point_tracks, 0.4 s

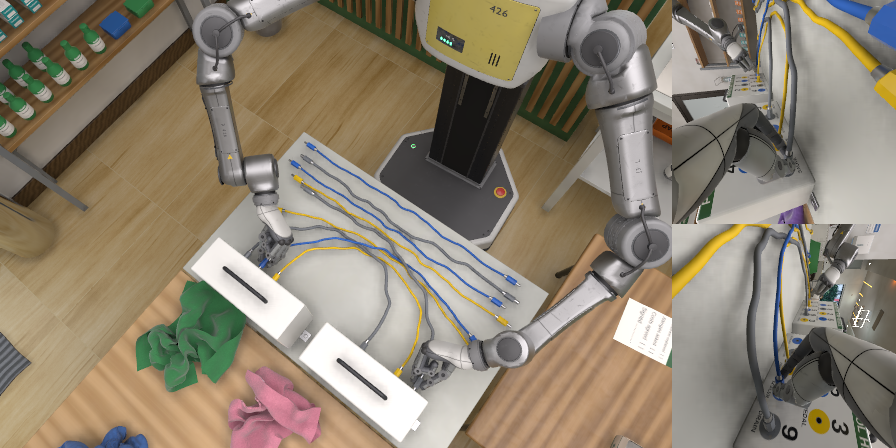R -181 92 1275, -45 82 35, 79 55 -27, 2, tips 17 39 134, 17 64 135, 7 49 67, -11 47 60. L 194 362 1143, -47 81 35, 77 57 -28, 2, tips 17 -39 134, 17 -64 136, 7 -49 67, -12 -47 59. Base. Camera 1252, -8 -35 -93
0: (283.8, 220.3, 1.233)
1: (261.5, 256.4, 1.278)
2: (267.8, 261.1, 1.272)
3: (0.017, 0.039, 0.134)
4: (0.017, 0.064, 0.135)
5: (0.007, 0.049, 0.067)
6: (-0.011, 0.047, 0.060)
10: (447.6, 341.7, 1.101)
11: (422.9, 382.5, 1.140)
12: (415.2, 376.4, 1.146)
13: (0.017, -0.039, 0.134)
14: (0.017, -0.064, 0.136)
15: (0.007, -0.049, 0.067)
16: (-0.012, -0.047, 0.059)
base: (0.000, 0.000, 0.000)

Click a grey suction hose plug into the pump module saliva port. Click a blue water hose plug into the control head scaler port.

0: (282.0, 222.5, 1.231)
1: (259.9, 258.7, 1.275)
2: (265.8, 263.1, 1.270)
3: (0.018, 0.057, 0.128)
4: (0.020, 0.045, 0.128)
10: (445.6, 344.0, 1.099)
11: (420.6, 384.6, 1.137)
12: (413.5, 378.9, 1.143)
13: (0.019, -0.056, 0.129)
14: (0.021, -0.043, 0.128)
15: (0.007, -0.048, 0.068)
16: (-0.012, -0.047, 0.060)
